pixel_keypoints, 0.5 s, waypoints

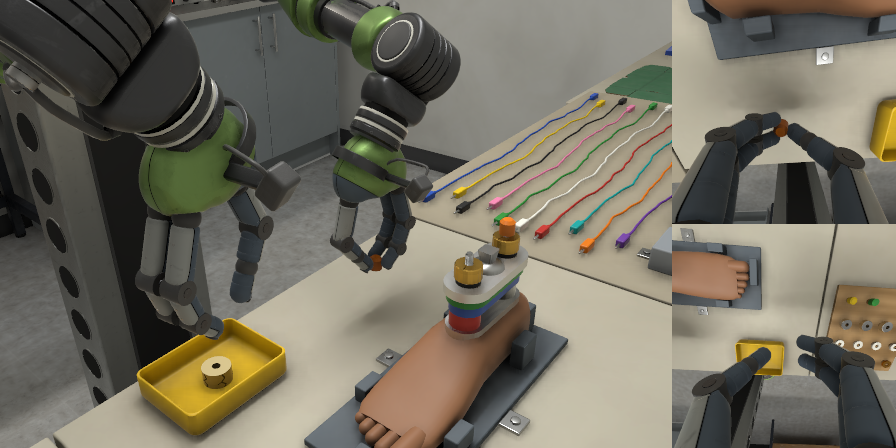R -89 58 482, 4 88 46, -54 41 -74, 28, tips 0 -23 146, 12 22 147, -12 23 146. L 45 40 751, 6 88 48, -80 33 -50, 6, tips 0 11 144, 12 -12 146, -12 -11 146. Base. Camera 464, -4 -88 -47

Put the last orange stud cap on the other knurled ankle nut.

R363393500403590496365633503t500500499i500500500m500499500 L571277341565452356578442354t500495498i500506498m500505498 B500500500
